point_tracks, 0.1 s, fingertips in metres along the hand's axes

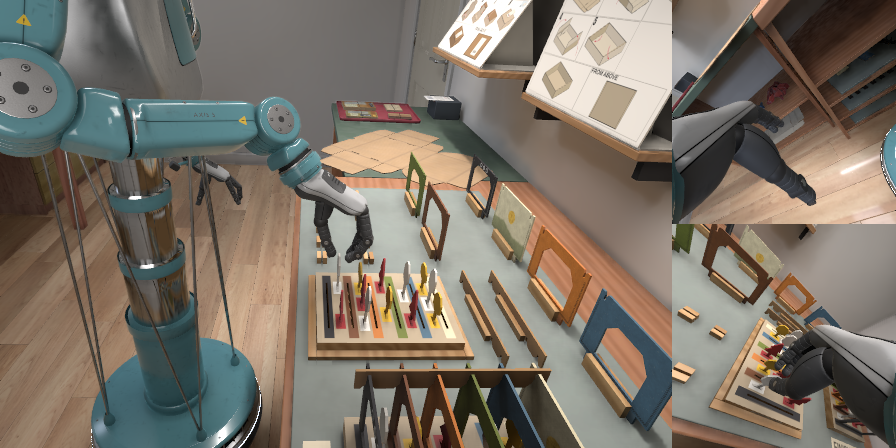R 8 42 685, -2 89 45, 99 8 -12, 15, tips 15 32 124, 21 62 126, 4 62 125. L -359 -70 1312, -7 87 49, -97 5 -22, 96, tips 15 12 123, 21 -106 124, 4 -106 125. Base. Camera 1317, 5 -87 -49
0: (342.4, 178.5, 0.632)
1: (329.4, 248.1, 0.688)
2: (350.9, 250.1, 0.683)
3 thumb: (0.015, 0.032, 0.124)
4 index: (0.021, 0.062, 0.126)
5 middle: (0.004, 0.062, 0.125)
10: (214.9, 163.3, 1.253)
11: (197.9, 200.8, 1.299)
12: (237.1, 199.4, 1.324)
13 thumb: (0.015, 0.012, 0.123)
14 index: (0.021, -0.106, 0.124)
15 middle: (0.004, -0.106, 0.125)
base: (0.000, 0.000, 0.000)

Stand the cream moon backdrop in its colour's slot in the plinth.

0: (344.0, 154.7, 0.614)
1: (330.4, 228.1, 0.669)
2: (352.7, 230.1, 0.665)
4 index: (0.021, 0.063, 0.127)
10: (214.9, 163.3, 1.253)
11: (197.9, 200.9, 1.299)
12: (237.1, 199.5, 1.324)
